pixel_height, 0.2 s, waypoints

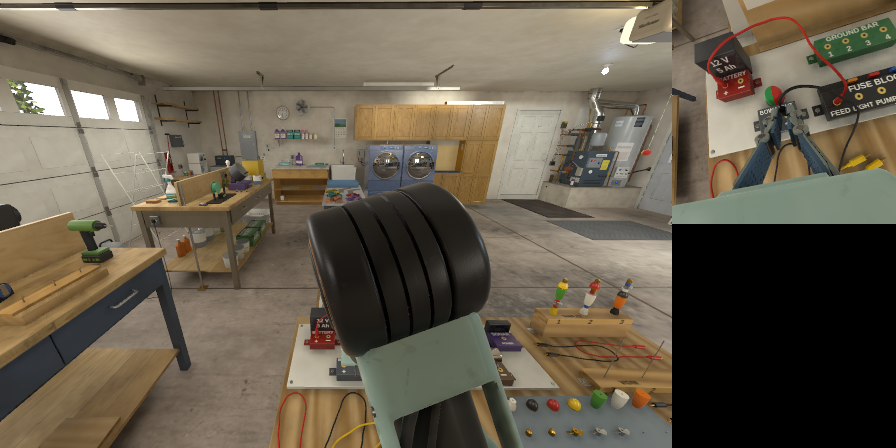R 61 588 514, 1 80 60, 100 0 -2, 10. Base. Camera 683, 0 34 94, 100 0 0

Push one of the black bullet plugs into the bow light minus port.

R356355095500500500490 B500500500
